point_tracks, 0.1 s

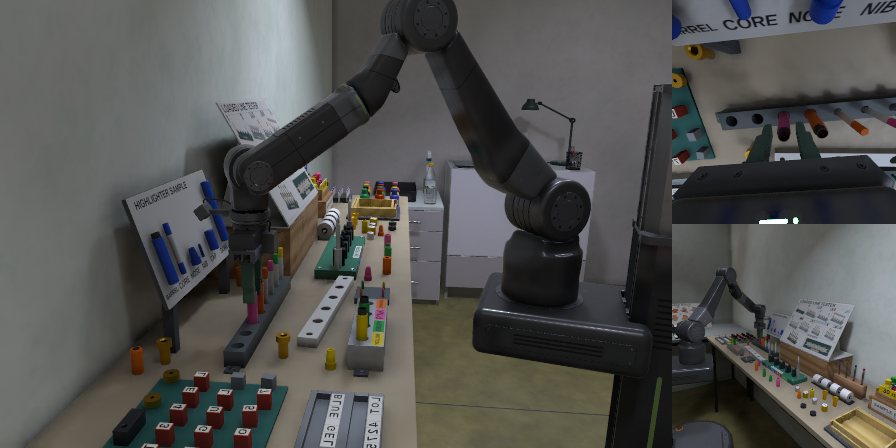R -149 122 1002, 0 97 23, 12 -23 97, 33. Base. Camera 437, 0 -97 -23
0: (249.3, 226.0, 0.974)
1: (247.3, 296.5, 0.977)
2: (255.2, 286.3, 1.027)
base: (0.000, 0.000, 0.000)

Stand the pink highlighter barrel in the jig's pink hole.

0: (249.6, 228.4, 0.976)
1: (247.5, 298.8, 0.978)
2: (255.4, 288.5, 1.029)
